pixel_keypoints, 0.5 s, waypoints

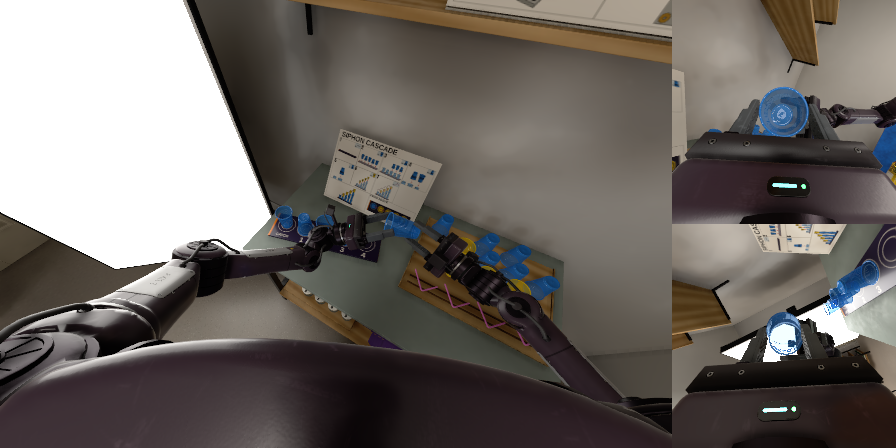R 218 25 623, -65 -59 48, -24 75 61, 48. L 147 0 626, 93 -22 -31, -12 61 -78, 68. Base. Camera 1563, 0 -56 -83

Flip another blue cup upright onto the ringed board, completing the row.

R615555500583495493570527507 L511511500552513505550486495 B500500500
